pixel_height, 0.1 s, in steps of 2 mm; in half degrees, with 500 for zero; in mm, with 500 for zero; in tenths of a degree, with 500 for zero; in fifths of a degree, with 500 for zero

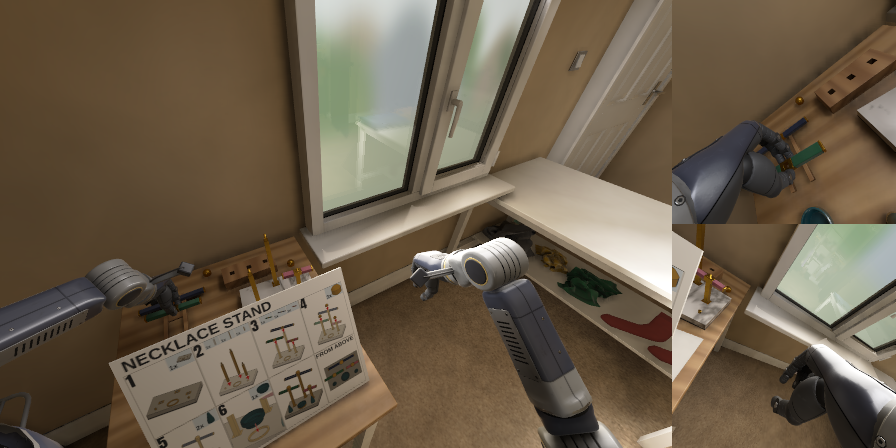R 200 504 372, 0 100 0, -23 0 97, 11, tips 15 29 124, 15 65 125, 6 43 74, -10 40 66, -22 39 60. L -418 586 375, 4 100 -8, 47 -9 -88, 11, tips 15 -34 124, 24 -59 126, 7 -60 125, -10 -42 57, -22 -42 51. Base. Head 4 39. Camera 1434, 0 63 77, 100 0 0

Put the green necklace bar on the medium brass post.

R420288465t500500500i500499500m500500500l501500499 L179294444500502500489t502481493i498511496m499509496r499499499l500500500
